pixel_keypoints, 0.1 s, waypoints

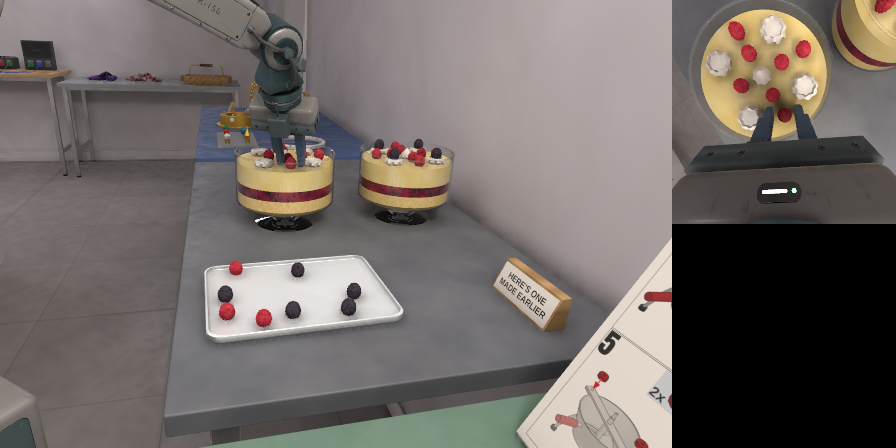R -85 -124 874, 4 69 72, 98 11 -16, 29. Base. Camera 360, 4 -93 -37

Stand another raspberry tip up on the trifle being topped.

R445297484 B500500499
